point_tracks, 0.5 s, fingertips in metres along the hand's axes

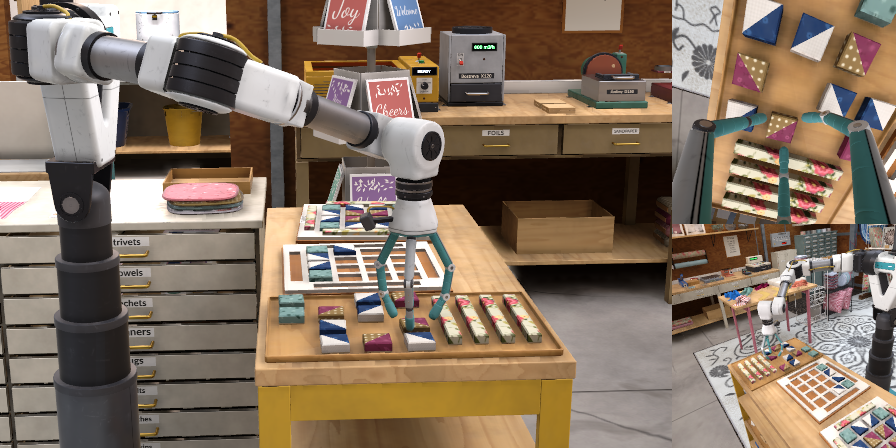R 127 152 1673, 1 97 25, 17 -25 95, 61, tips 0 -37 199, 32 19 200, -32 19 200. Base. Camera 605, -1 -97 -25
0: (412.1, 245.2, 1.642)
1: (408.8, 323.0, 1.634)
2: (413.5, 306.5, 1.712)
3 thumb: (0.000, -0.037, 0.199)
4 index: (0.032, 0.019, 0.200)
5 middle: (-0.032, 0.019, 0.200)
base: (0.000, 0.000, 0.000)

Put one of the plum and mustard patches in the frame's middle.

0: (411.9, 248.7, 1.644)
1: (409.1, 325.0, 1.642)
2: (412.9, 311.1, 1.707)
3 thumb: (0.000, -0.031, 0.199)
4 index: (0.025, 0.014, 0.200)
5 middle: (-0.025, 0.014, 0.200)
